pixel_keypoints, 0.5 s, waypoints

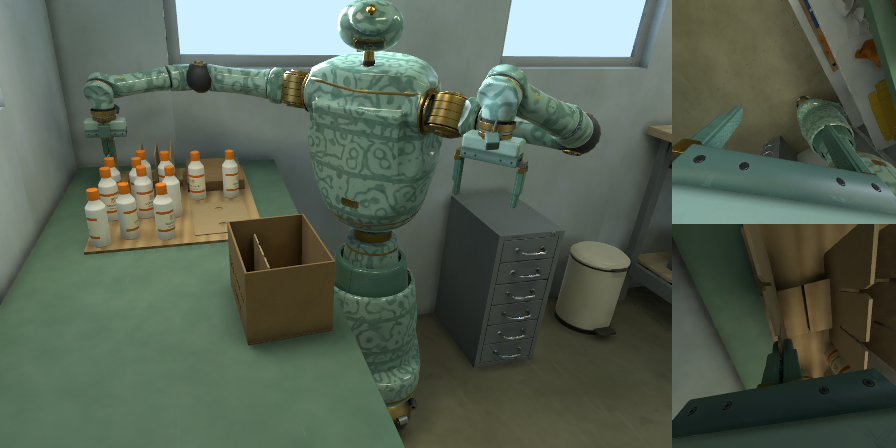R -686 -199 1550, -5 90 43, 96 -8 26, 2. L 303 -61 1040, -4 90 43, -83 -26 48, 110. Base. Camera 617, 4 -90 -43

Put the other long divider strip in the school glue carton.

R269332493272391494277391493 L656368500 B500500500
